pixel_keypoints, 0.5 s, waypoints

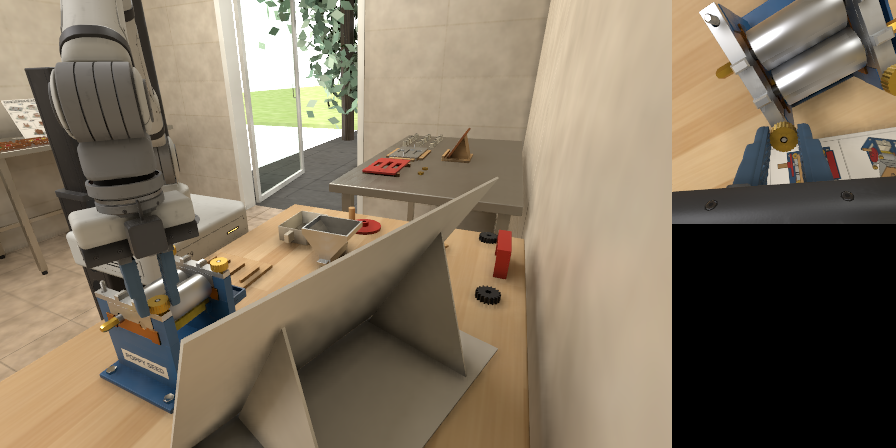R -214 90 422, 2 92 40, 76 -27 59, 24. Base. Camera 1245, -2 -92 -39

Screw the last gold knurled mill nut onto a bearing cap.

R297472502297625495344599509 B500500500
